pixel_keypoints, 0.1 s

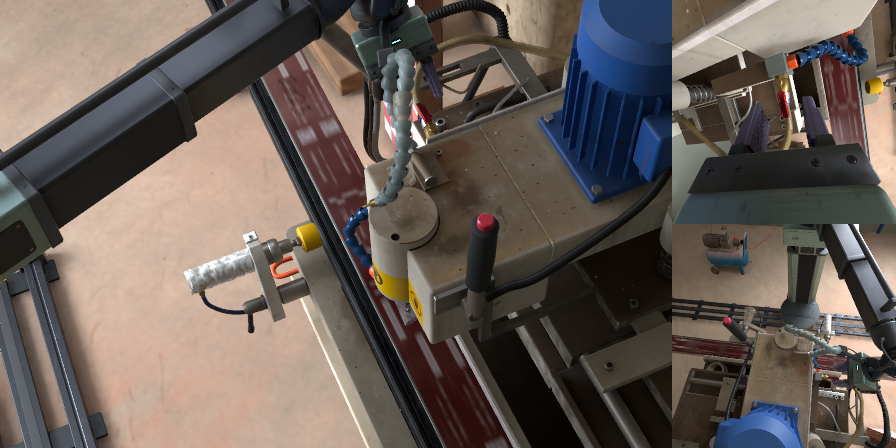R 105 -172 1479, 39 81 44, -91 40 7, 44. Base. Camera 2308, -8 -55 -83

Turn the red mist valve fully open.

R533191497586305493540328496 B500500500
